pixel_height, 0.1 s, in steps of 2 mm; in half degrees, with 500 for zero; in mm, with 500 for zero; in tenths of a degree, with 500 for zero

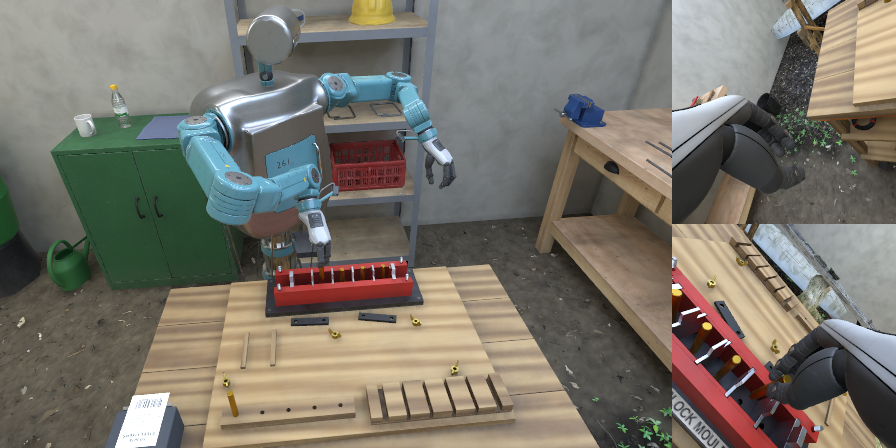R -57 719 897, -1 100 -1, 26 -1 -97, 4, tips 15 36 125, 22 53 126, 4 56 125. L 302 659 1202, 0 100 0, -74 0 67, 23, tips 15 -28 124, 22 -66 125, 5 -66 125. Base. Camera 1716, -2 56 83, 100 3 0

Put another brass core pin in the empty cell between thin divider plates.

R322267484500500500496t501508498i498495498m500497498 L436181528500500500501t500500500i500500500m500500500 B500500500
